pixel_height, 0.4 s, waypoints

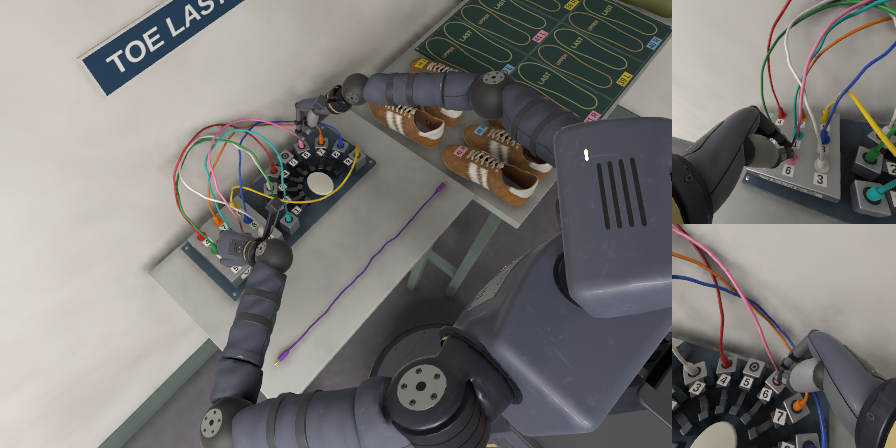R -126 956 750, -33 88 -33, -71 -1 70, 0, tips 14 41 125, 16 54 126, 6 45 63, -10 43 56, -22 42 51. L -255 954 442, -4 90 43, 99 11 -13, 0, tips 15 -40 125, 16 -54 126, 7 -45 63, -10 -43 56, -22 -42 51. Base. Camera 1056, -3 89 45, 100 3 0

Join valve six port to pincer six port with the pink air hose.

R301132104500500499503t500492500i500506499m500501509r500497509l501497508 L241240106500501499503t499507499i499493499m499499509r500502507l502502507 B500500500
